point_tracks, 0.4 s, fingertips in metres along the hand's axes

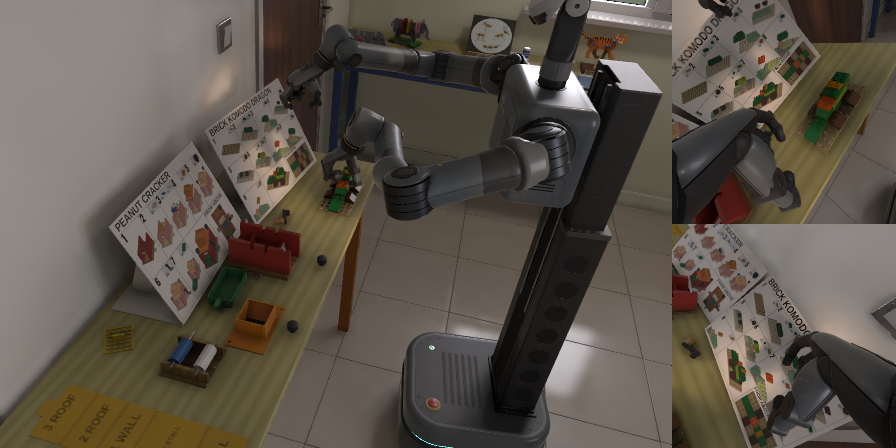R -104 -342 1687, -7 80 59, -98 5 -18, 29, tips 18 15 108, 27 77 109, 6 44 75, -13 40 67. L 19 -108 1578, 10 87 47, 79 22 -58, 28, tips 17 -16 107, 27 -77 109, 6 -44 75, -13 -40 67. Camera 977, 7 -81 -59
0: (300.8, 67.5, 1.616)
1: (307.7, 106.7, 1.691)
2: (291.4, 106.9, 1.683)
3 thumb: (0.018, 0.015, 0.108)
4 index: (0.027, 0.077, 0.109)
5 middle: (0.006, 0.044, 0.075)
6 ring: (-0.013, 0.040, 0.067)
10: (337.4, 142.9, 1.522)
11: (348.7, 185.4, 1.565)
12: (334.9, 182.3, 1.592)
13 thumb: (0.017, -0.016, 0.107)
14 index: (0.027, -0.077, 0.109)
15 middle: (0.006, -0.044, 0.075)
16 ring: (-0.013, -0.040, 0.067)

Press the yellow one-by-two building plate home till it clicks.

0: (300.9, 67.4, 1.616)
1: (307.8, 106.5, 1.691)
2: (291.4, 106.8, 1.682)
6 ring: (-0.013, 0.041, 0.067)
10: (341.7, 163.9, 1.472)
11: (345.7, 207.3, 1.524)
12: (333.8, 199.7, 1.554)
